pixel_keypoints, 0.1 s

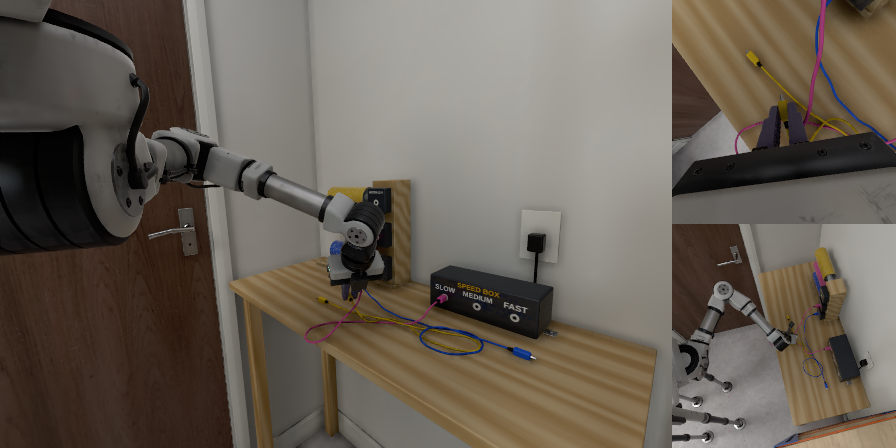R 32 162 699, -8 72 69, 97 -9 21, 12. Base. Camera 345, -4 -99 -16

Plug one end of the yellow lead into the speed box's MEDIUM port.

R537558454532607467541608456 B500500500
